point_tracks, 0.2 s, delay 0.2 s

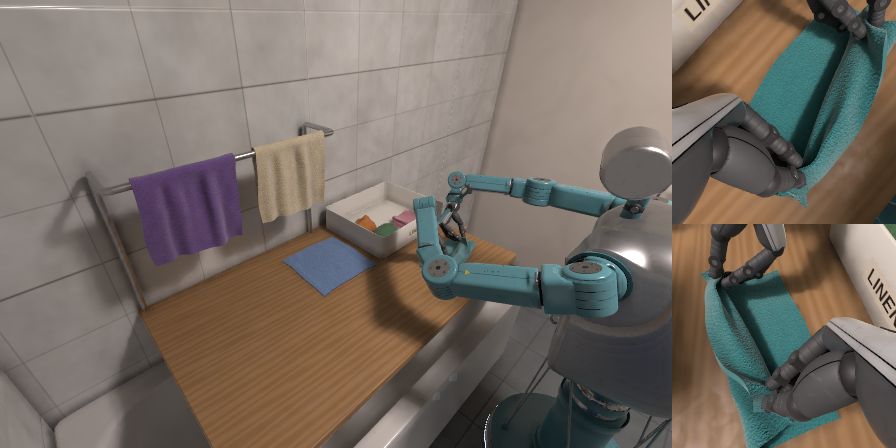R 477 53 1287, 50 87 -5, -86 50 11, 2, tips 15 33 126, 22 50 126, 4 51 126. L 382 125 1164, 56 82 -8, 25 -26 -93, 2, tips 15 -34 126, 21 -51 126, 4 -51 125. Base. Camera 762, -1 -86 -51
0: (442.5, 209.8, 1.293)
1: (461.0, 235.2, 1.286)
2: (455.9, 238.0, 1.289)
3: (0.015, 0.033, 0.126)
4: (0.022, 0.050, 0.126)
5: (0.004, 0.051, 0.126)
10: (424.4, 230.4, 1.174)
11: (446.1, 258.3, 1.154)
12: (442.6, 259.3, 1.174)
13: (0.015, -0.034, 0.126)
14: (0.021, -0.051, 0.126)
15: (0.004, -0.051, 0.125)
base: (0.000, 0.000, 0.000)

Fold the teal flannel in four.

0: (440.8, 210.6, 1.298)
1: (460.3, 235.3, 1.288)
2: (455.8, 238.1, 1.290)
3: (0.016, 0.049, 0.121)
4: (0.020, 0.044, 0.123)
5: (0.005, 0.045, 0.124)
10: (420.9, 232.0, 1.185)
11: (444.3, 258.3, 1.157)
12: (441.5, 259.7, 1.176)
13: (0.016, -0.050, 0.121)
14: (0.020, -0.044, 0.123)
15: (0.005, -0.046, 0.124)
